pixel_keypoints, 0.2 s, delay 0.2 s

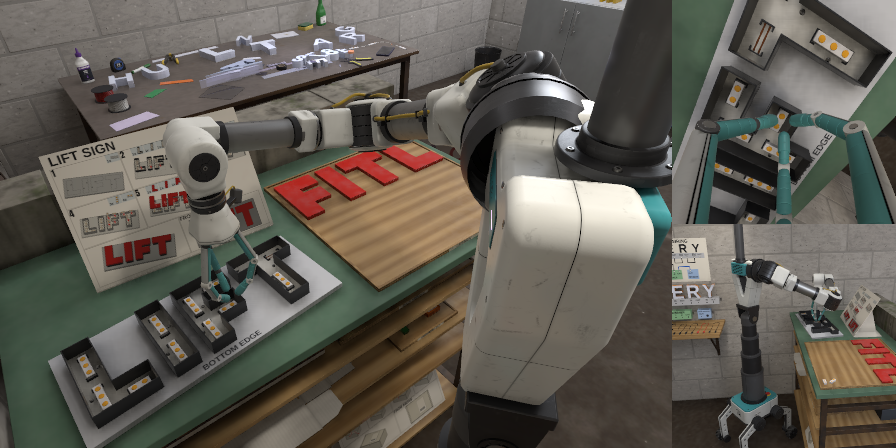R -205 130 870, 3 80 61, 65 44 -61, 16, tips 0 -15 200, 12 7 199, -12 7 200. Base. Camera 1549, -3 -80 -60

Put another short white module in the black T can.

R430496540433559539443576533t500498500i502501500m497502500
